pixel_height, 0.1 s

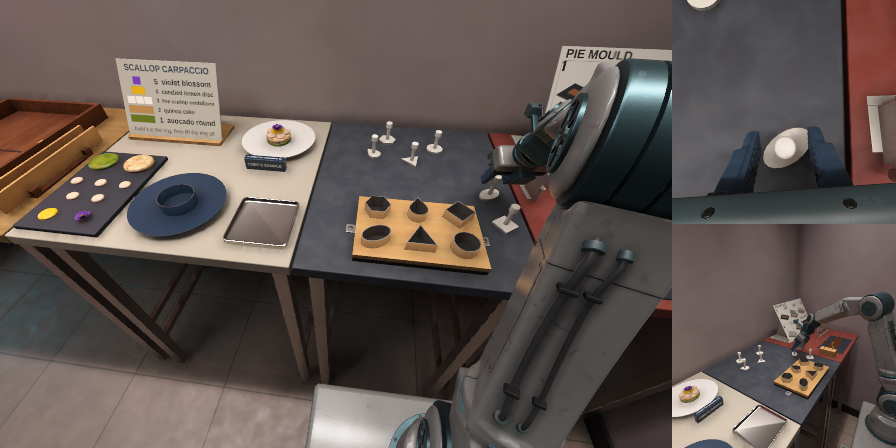R 380 433 561, 1 86 51, 100 0 -2, 40. Base. Camera 486, 0 72 69, 100 0 0

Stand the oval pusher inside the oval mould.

R496177053500500500460 B500500500
